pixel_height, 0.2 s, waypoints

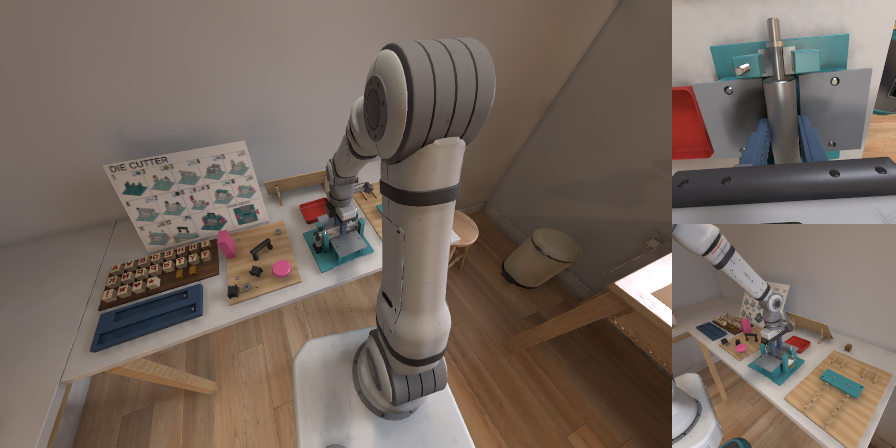R 15 571 490, 0 100 0, 43 0 -90, 29. Base. Camera 657, 0 75 66, 100 0 0

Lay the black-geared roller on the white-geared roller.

R339226087499500500511 B500500500
